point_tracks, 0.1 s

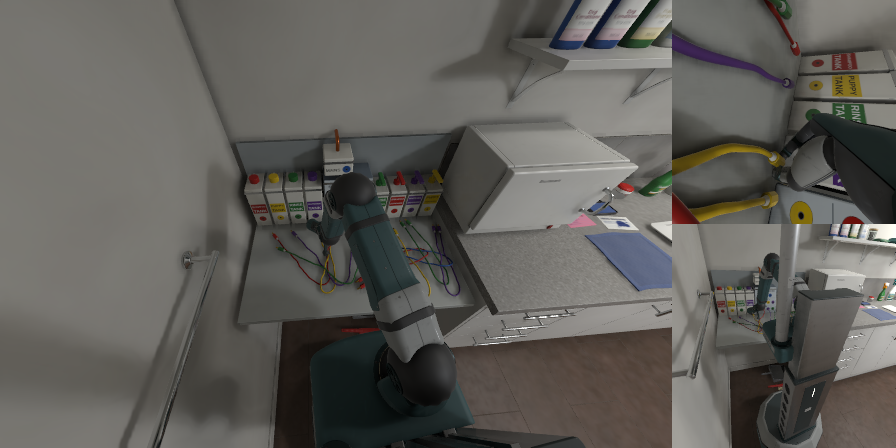R -70 10 1045, 28 -2 96, -89 -37 26, 0, tips 12 38 123, 16 58 124, 6 44 71. Base. Head -10 49. Camera 1661, 0 -65 -76
0: (309.9, 226.0, 0.930)
1: (321.8, 226.0, 1.042)
2: (318.0, 224.4, 1.047)
3: (0.012, 0.038, 0.123)
4: (0.016, 0.058, 0.124)
5: (0.006, 0.044, 0.071)
base: (0.000, 0.000, 0.000)
head: (-0.169, 0.861)

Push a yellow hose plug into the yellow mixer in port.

0: (310.1, 226.7, 0.932)
1: (322.0, 226.9, 1.044)
2: (318.3, 225.4, 1.049)
3: (0.018, 0.062, 0.112)
4: (0.022, 0.031, 0.112)
5: (0.006, 0.044, 0.068)
head: (-0.171, 0.861)
